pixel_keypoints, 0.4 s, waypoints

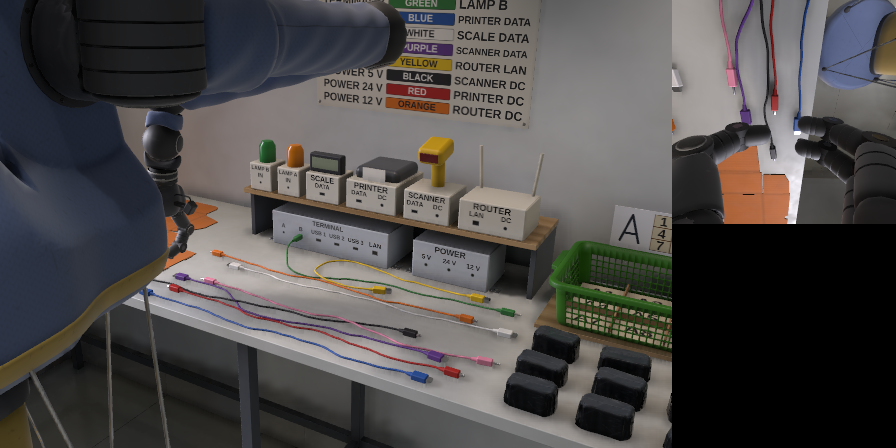R -371 78 1467, -10 92 38, -53 27 -80, 29, tips 0 -27 158, 15 25 160, -15 25 160. Base. Camera 662, 0 -94 -35

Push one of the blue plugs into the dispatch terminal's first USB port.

R311499496317571495303584492t500500500i500500500m500500500 B500500500
